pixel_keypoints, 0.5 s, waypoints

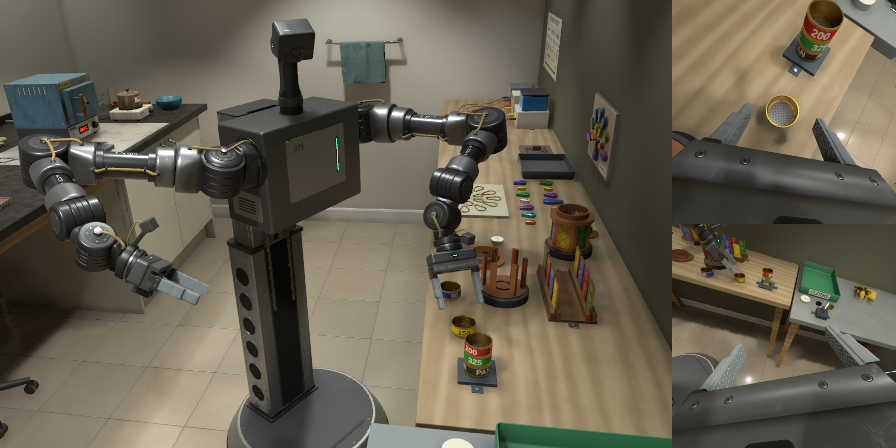R -263 131 1103, 90 42 8, 7 2 -100, 110. L 293 182 1363, 16 96 -22, -98 13 -16, 85. Base. Camera 1673, -5 -91 -42

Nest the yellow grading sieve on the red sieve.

R304562500 L615571500605650499646640499 B500500500
